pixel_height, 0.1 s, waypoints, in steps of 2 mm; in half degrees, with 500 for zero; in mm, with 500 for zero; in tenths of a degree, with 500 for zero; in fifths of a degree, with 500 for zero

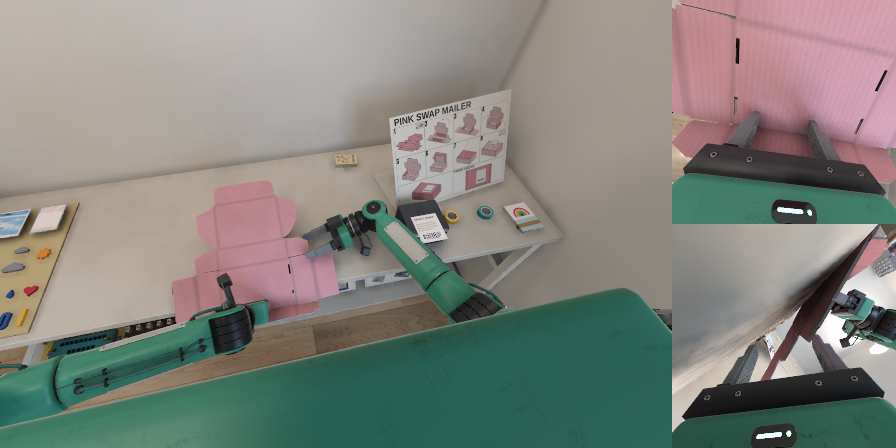R -78 701 416, -92 25 -31, 19 -42 -89, 80. L -223 744 251, -10 86 49, 98 -1 21, 70. Base. Head -12 55. Camera 1547, 0 82 57, 100 0 0

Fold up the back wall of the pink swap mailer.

R307245423501500500500 L251306401500500500520 B500500500 E503497
